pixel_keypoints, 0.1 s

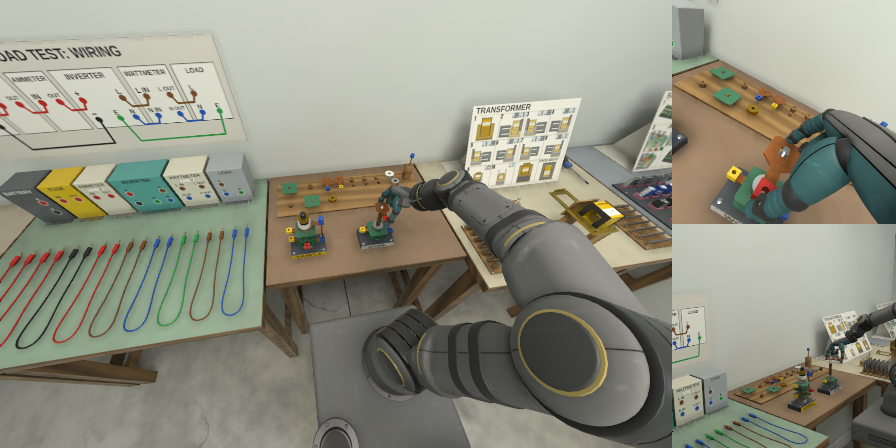R 132 -33 616, -39 61 69, -14 -78 61, 46, tips 14 -1 105, 12 79 106, 5 37 53. Base. Head -10 52. Camera 613, 0 -62 -79

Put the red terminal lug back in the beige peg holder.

R570409478546471489541452474t500513501i501487501m500500500 B500500500
